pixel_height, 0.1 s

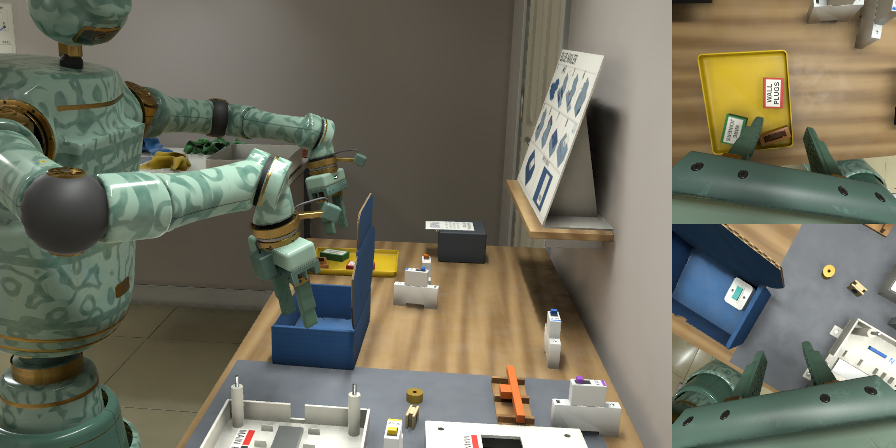R -53 402 1033, 21 97 16, 58 1 -82, 50. L 4 423 1612, 23 97 -11, -40 -1 -92, 57. Base. Camera 533, 0 25 97, 100 -1 0

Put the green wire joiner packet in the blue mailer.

R297311131 L336221105501504500500 B500500500
